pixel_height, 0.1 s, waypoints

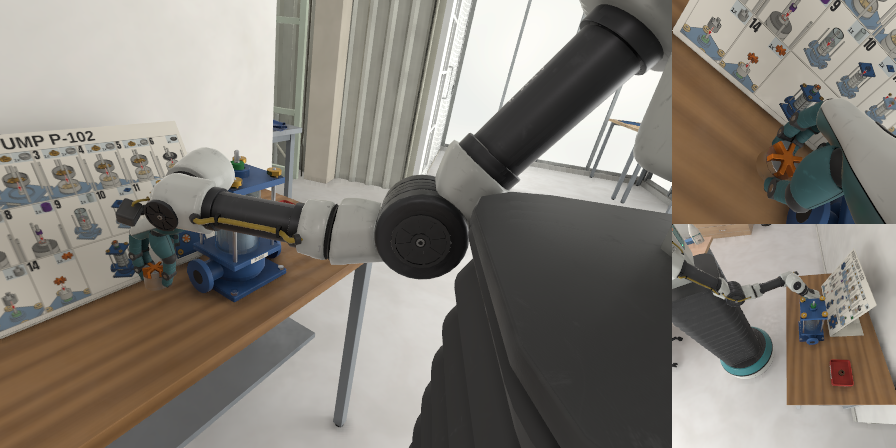R -270 371 536, 0 100 0, -87 0 49, 28, tips 15 24 125, 24 68 126, 6 66 125, -10 40 61, -21 39 55. Base. Camera 435, 4 42 91, 99 -10 0

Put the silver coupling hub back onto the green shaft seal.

R156244119500501501486t502521494i498487497m500490497r500501497l500500498 B500500500
